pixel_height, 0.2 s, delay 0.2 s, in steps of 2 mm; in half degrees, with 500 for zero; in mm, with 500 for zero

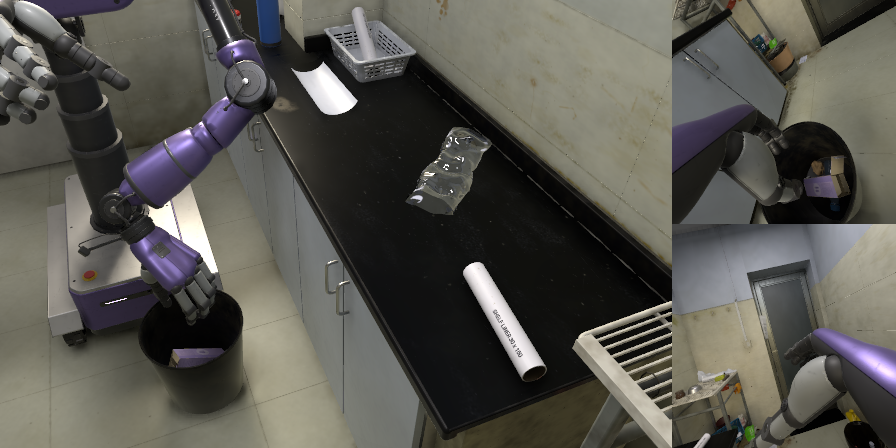R -388 390 786, 81 46 -35, -15 -42 -90, 168, tips 26 -19 216, 37 182 218, 7 183 219, -22 184 213, -49 181 180. L -451 1215 1048, 4 100 3, -83 2 55, 80, tips 26 -29 218, 37 -135 220, 7 -135 219, -22 -135 213, -48 -139 191. Camera 1578, 0 65 76, 100 1 0

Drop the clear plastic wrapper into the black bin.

R081081594500500500500t500501500i500500500m500500500r500500500l500500500 L186283230502500500559t500531499i500469499m500469499r500468500l500472495
